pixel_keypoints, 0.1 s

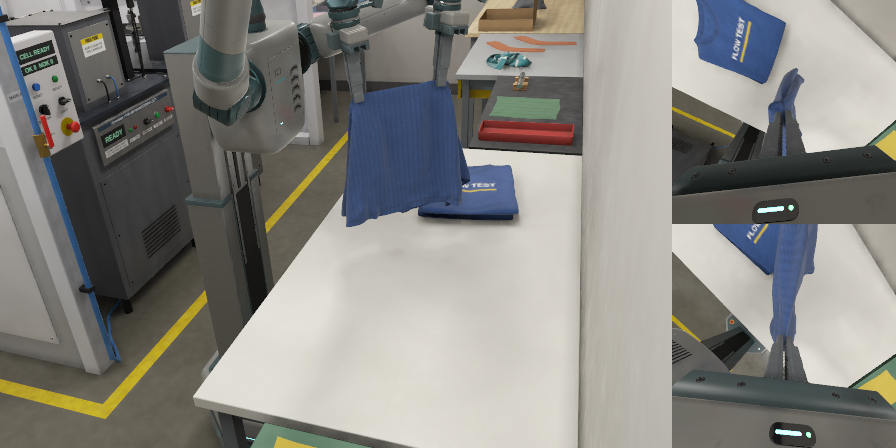R 50 -300 1423, 17 84 52, 35 44 -83, 4. L 253 -350 1481, -3 89 46, 35 43 -83, 7. Base. Camera 1687, -7 -87 -49

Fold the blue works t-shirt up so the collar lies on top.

R515234495521308493524310497 L609209498606287498601283498 B500500500
